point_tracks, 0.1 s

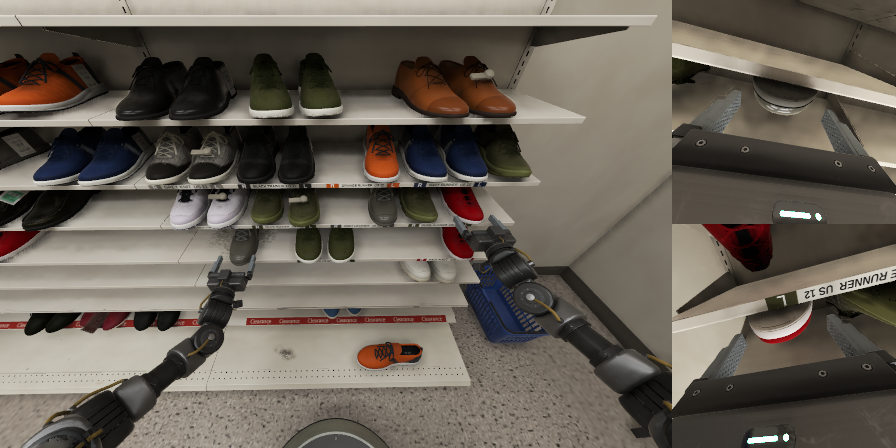R 459 -15 742, -4 -67 74, -100 3 -3, 110. L -362 129 817, -3 -67 74, -100 2 -2, 110. Base. Head 0 42. Camera 1375, 0 -74 -67
0: (494.1, 245.7, 0.653)
1: (492.8, 218.1, 0.744)
2: (454.4, 219.1, 0.740)
10: (224.7, 287.4, 0.728)
11: (217.8, 258.7, 0.816)
12: (253.8, 257.9, 0.818)
base: (0.000, 0.000, 0.000)
head: (-0.002, 0.733)

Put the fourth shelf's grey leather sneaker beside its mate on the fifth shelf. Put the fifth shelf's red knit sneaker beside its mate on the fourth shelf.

0: (489.5, 239.7, 0.671)
1: (483.3, 213.8, 0.761)
2: (457.3, 214.3, 0.759)
10: (226.9, 282.1, 0.743)
11: (225.4, 254.3, 0.831)
12: (249.8, 253.8, 0.833)
head: (0.000, 0.733)
